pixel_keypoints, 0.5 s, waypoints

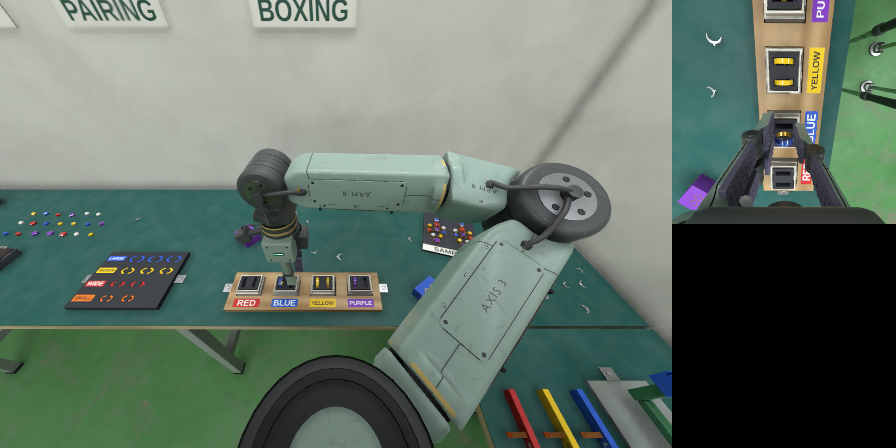R -98 108 504, 1 71 71, 0 71 -71, 23. Base. Head 0 45. Camera 506, 0 -71 -71

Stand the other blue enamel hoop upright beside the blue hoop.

R448529543458568530456589541 B500500500
